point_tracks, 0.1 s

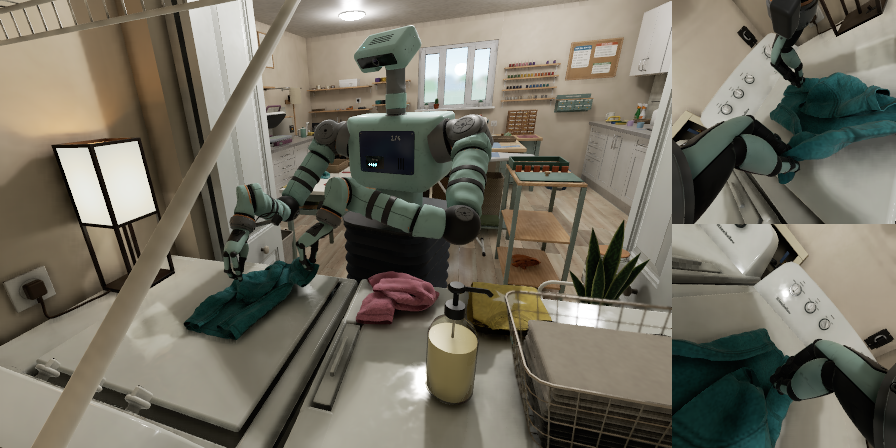R -240 128 807, 2 97 25, -32 24 -92, 0, tips 12 41 102, 19 43 106, 3 39 104. L -68 106 822, -1 94 34, 74 -22 64, 0, tips 13 -32 106, 19 -42 106, 5 -40 107. Base. Camera 470, -6 -93 -35
0: (233.1, 228.1, 0.778)
1: (240.2, 273.4, 0.817)
2: (235.4, 276.5, 0.798)
3: (0.012, 0.041, 0.102)
4: (0.019, 0.043, 0.106)
5: (0.003, 0.039, 0.104)
10: (307.3, 219.9, 0.782)
11: (311.2, 263.7, 0.829)
12: (304.9, 266.1, 0.816)
13: (0.013, -0.032, 0.106)
14: (0.019, -0.042, 0.106)
15: (0.005, -0.040, 0.107)
base: (0.000, 0.000, 0.000)

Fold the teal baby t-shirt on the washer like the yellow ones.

0: (234.3, 228.3, 0.777)
1: (242.2, 273.0, 0.818)
2: (236.6, 277.0, 0.796)
3: (0.011, 0.027, 0.104)
4: (0.020, 0.052, 0.107)
5: (0.002, 0.051, 0.107)
10: (307.4, 219.9, 0.782)
11: (311.2, 263.7, 0.829)
12: (304.9, 266.1, 0.816)
13: (0.016, -0.061, 0.093)
14: (0.015, -0.025, 0.098)
15: (0.004, -0.030, 0.101)
